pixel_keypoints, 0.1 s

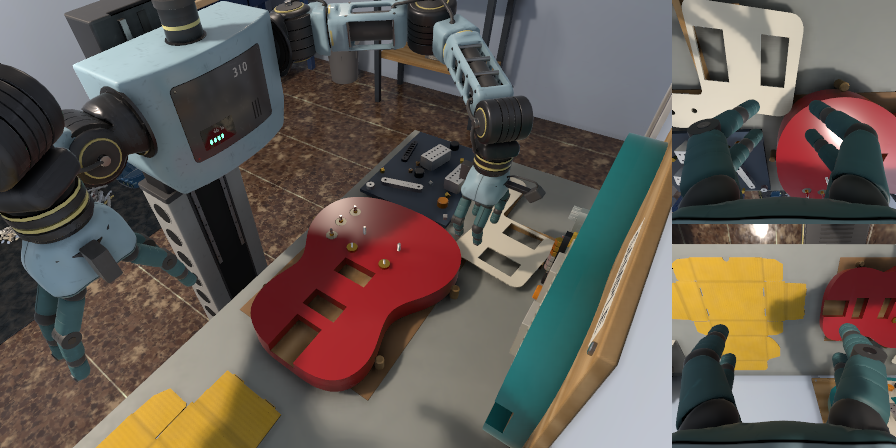R -219 90 447, 7 70 71, 60 -60 53, 112, tips 19 -66 131, 19 66 131, -19 66 131, -19 -66 131. L 264 -1 799, 7 70 71, -64 57 -51, 51, tips 18 34 131, 19 -33 131, -19 -33 131, -19 33 131. Base. Camera 684, -7 -71 -71

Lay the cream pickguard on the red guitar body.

R234508500234698500342565500t500500500i500500500m500500500r500500500 L682429527657519525677487524t500500500i500499500m500499500r500501500
